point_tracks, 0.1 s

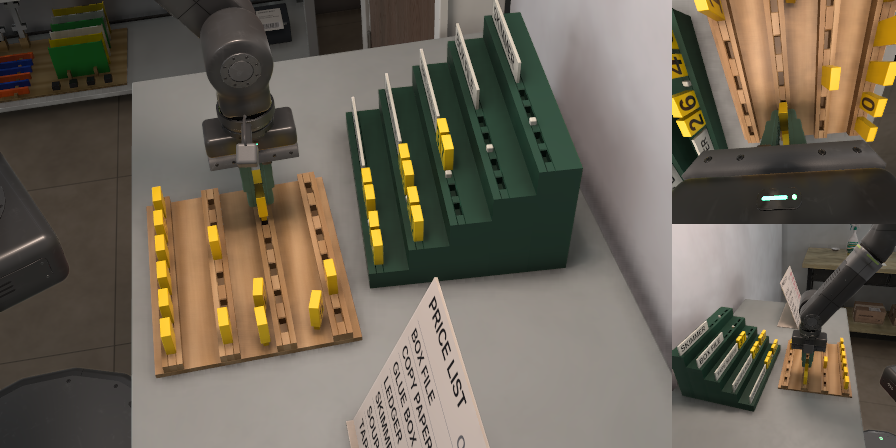R -100 -39 1210, 6 69 72, -98 17 -8, 11. Base. Camera 901, -6 -69 -72
0: (247.2, 122.6, 1.124)
1: (270.6, 191.5, 1.212)
2: (247.3, 195.4, 1.209)
base: (0.000, 0.000, 0.000)

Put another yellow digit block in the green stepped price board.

0: (256.1, 107.5, 1.104)
1: (275.2, 179.4, 1.191)
2: (259.9, 181.9, 1.189)
